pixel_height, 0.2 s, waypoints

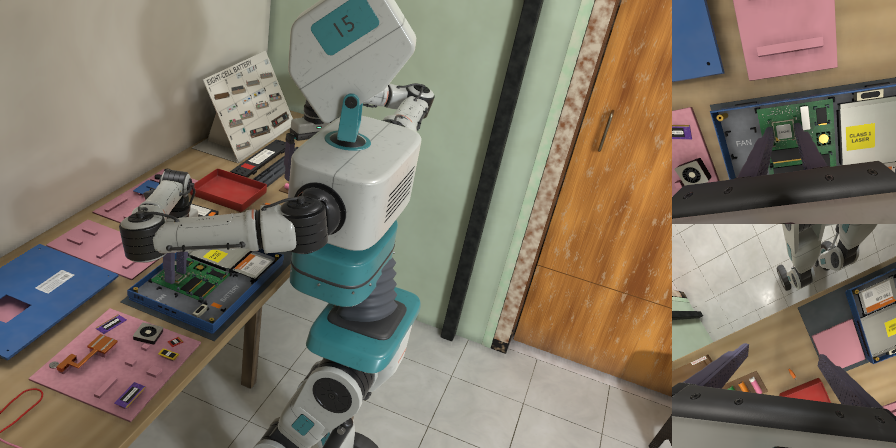R 29 919 1814, 0 100 0, -84 0 -54, 128. L -286 1063 1457, 0 100 0, 41 0 91, 39. Base. Camera 1094, 6 51 86, 99 -12 0

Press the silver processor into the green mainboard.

R308171174501499500500 L175272031501501500501 B500500500
